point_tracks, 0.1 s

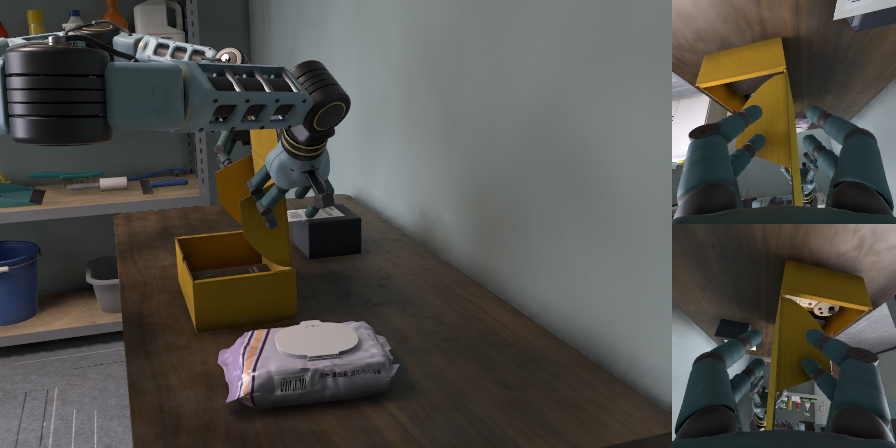R -72 -26 1032, -21 58 79, -88 24 -41, 45, tips 19 -30 131, 19 30 131, -19 29 131, -19 -31 131. L -153 -94 1272, 19 91 -37, 98 -16 11, 45, tips 19 30 131, 19 -31 131, -19 -29 131, -19 30 131. Base. Camera 445, -1 -96 -28
0: (300.0, 150.9, 0.938)
1: (305.7, 200.0, 1.046)
2: (265.7, 210.3, 1.019)
3: (0.019, -0.030, 0.131)
4: (0.019, 0.030, 0.131)
5: (-0.019, 0.029, 0.131)
6: (-0.019, -0.031, 0.131)
10: (240.7, 113.7, 1.316)
11: (267.8, 167.9, 1.276)
12: (232.0, 173.3, 1.269)
13: (0.019, 0.030, 0.131)
14: (0.019, -0.031, 0.131)
15: (-0.019, -0.029, 0.131)
16: (-0.019, 0.030, 0.131)
base: (0.000, 0.000, 0.000)

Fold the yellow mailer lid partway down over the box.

0: (294.4, 149.8, 0.944)
1: (299.6, 198.0, 1.053)
2: (261.2, 210.2, 1.024)
3: (0.019, -0.031, 0.131)
5: (-0.019, 0.030, 0.131)
10: (238.9, 114.4, 1.306)
11: (265.8, 168.9, 1.264)
12: (230.0, 175.3, 1.261)
14: (0.019, -0.030, 0.131)
15: (-0.019, -0.030, 0.131)
